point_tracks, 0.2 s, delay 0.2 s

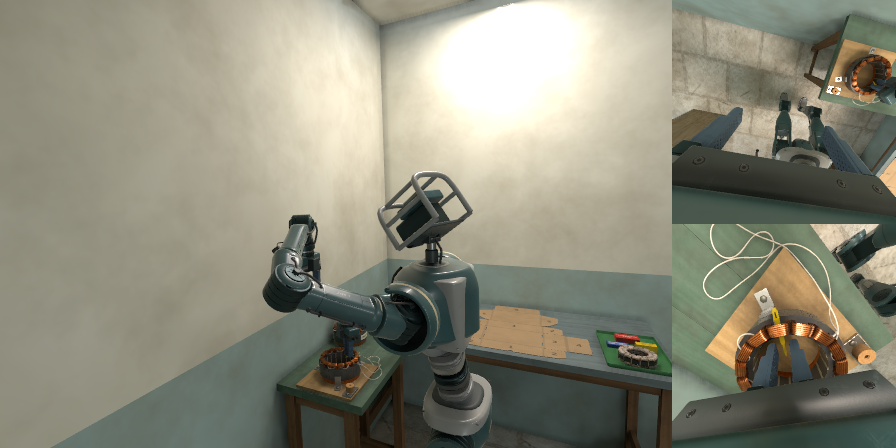R 52 533 1504, 4 99 11, 46 8 -88, 17. L -89 210 1080, 5 99 11, 49 -12 86, 110. Base. Camera 791, -5 -99 -11
0: (346.5, 324.0, 1.490)
1: (345.5, 350.1, 1.520)
2: (349.9, 353.6, 1.488)
10: (302.5, 254.1, 1.066)
11: (316.7, 287.9, 1.136)
12: (291.9, 300.5, 1.024)
base: (0.000, 0.000, 0.000)

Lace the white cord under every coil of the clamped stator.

0: (355.3, 317.1, 1.508)
1: (354.2, 343.0, 1.538)
2: (358.8, 346.4, 1.505)
10: (302.6, 254.1, 1.066)
11: (316.7, 287.9, 1.136)
12: (291.9, 300.5, 1.024)
